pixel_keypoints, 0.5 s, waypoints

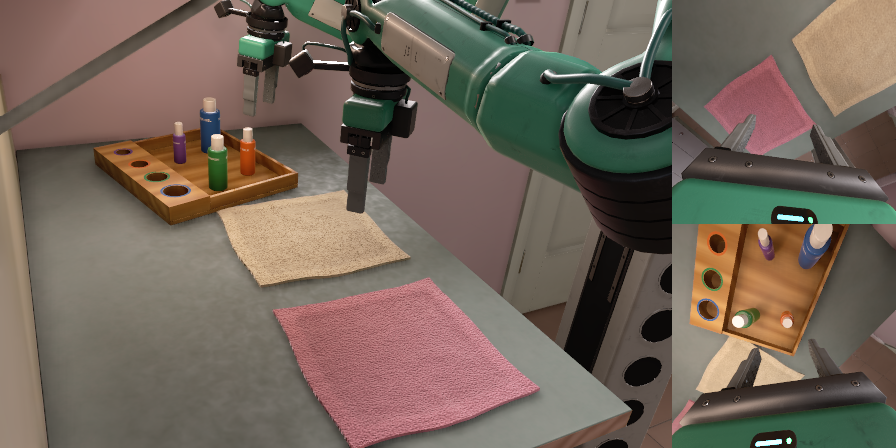R -137 -219 1133, -15 85 50, 33 -44 84, 70. L 39 -46 779, -7 87 48, 34 -43 84, 81. Base. Camera 523, 7 -87 -48

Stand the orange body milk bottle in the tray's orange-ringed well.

R420220518398324528426310512 L555350495562472478523504514 B500500500
